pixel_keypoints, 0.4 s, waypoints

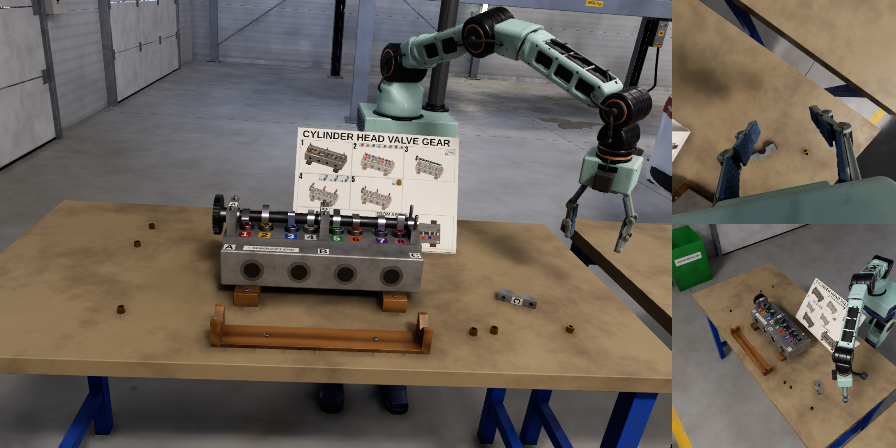R 545 25 1125, 5 85 52, 78 29 -55, 88. Base. Camera 1387, 7 -92 -39

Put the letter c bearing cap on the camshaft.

R710484495669546489727567504 B500500500
